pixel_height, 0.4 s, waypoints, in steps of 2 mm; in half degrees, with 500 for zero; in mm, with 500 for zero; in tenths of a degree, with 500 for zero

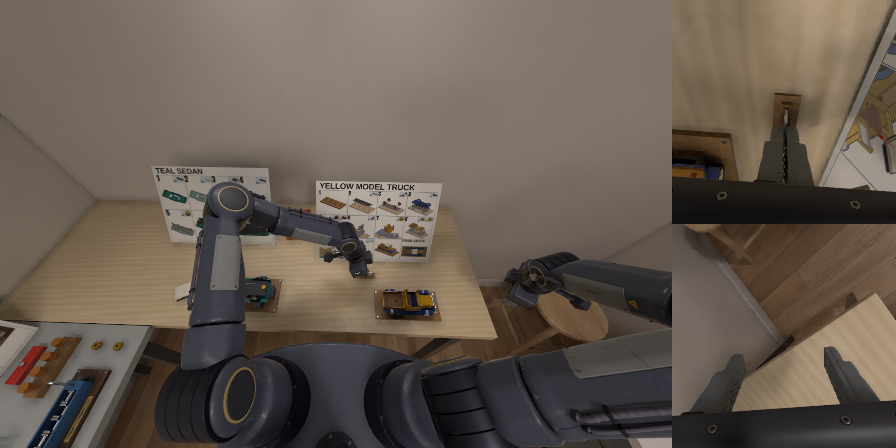R 514 650 273, 25 94 21, -56 32 -77, 72. L 104 751 384, 35 94 -1, 3 0 100, 1. Base. Camera 1583, 0 78 62, 100 0 0

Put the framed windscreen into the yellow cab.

R511289466 L374268442498472504499 B500500500
